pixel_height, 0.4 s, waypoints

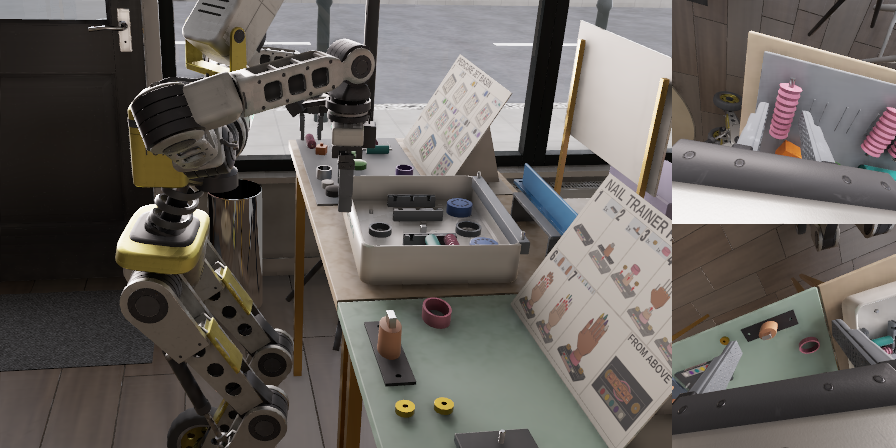R 31 475 1172, 0 100 0, 0 0 100, 110. L -47 704 2146, 0 100 0, 99 0 15, 38. Base. Camera 740, 2 42 91, 100 -4 0

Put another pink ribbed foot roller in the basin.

R344189265 L310139024501499500500 B500500500
